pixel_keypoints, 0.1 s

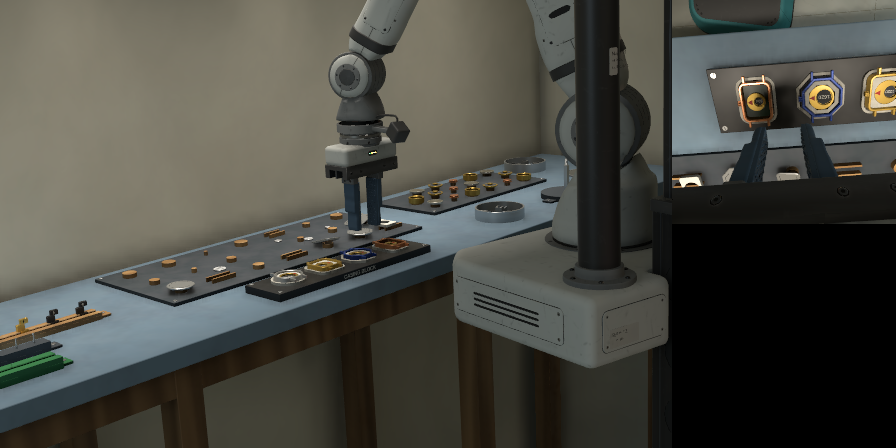R 44 -6 1721, 5 97 23, -72 20 -67, 32. Camera 454, -6 -97 -23

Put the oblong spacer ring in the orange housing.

R531367532544474531524483533
